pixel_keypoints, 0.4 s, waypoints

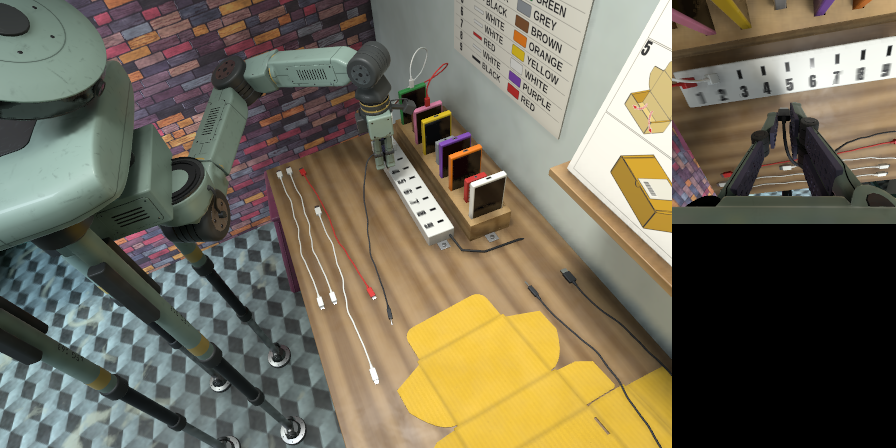R 116 -159 1007, 21 63 75, 14 74 -66, 14. Base. Camera 798, -20 -63 -75

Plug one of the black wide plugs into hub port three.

R551323509557379505552389516 B500500500
